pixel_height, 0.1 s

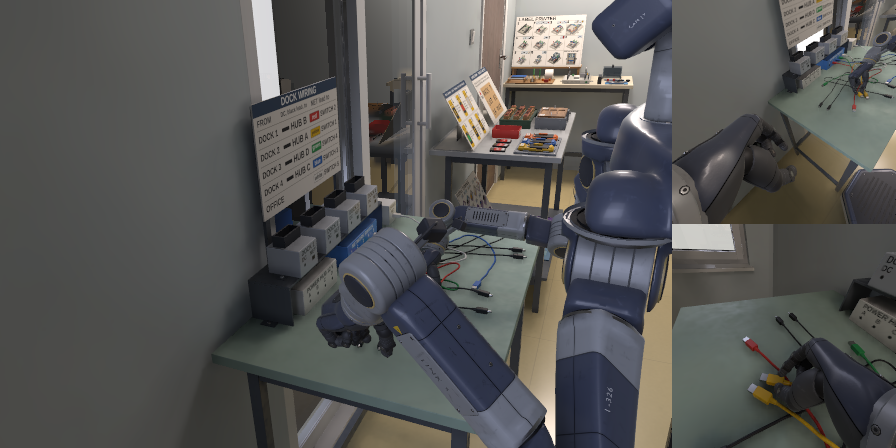R 188 694 1139, 21 86 -47, -91 0 -41, 1, tips 15 37 123, 18 60 125, 6 45 63, -10 42 56, -22 42 51. L 29 441 638, 29 93 24, 64 0 -77, 14, tips 15 -26 124, 16 -68 126, 6 -43 74, -10 -41 66, -21 -39 59. Base. Camera 714, -2 38 92, 100 6 0

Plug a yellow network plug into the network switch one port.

R428293048500511500499t504524490i503472487m500500500r500500500l501500500 L374341273t500500500i500500500m500500500r500500500l500500500 B500500500
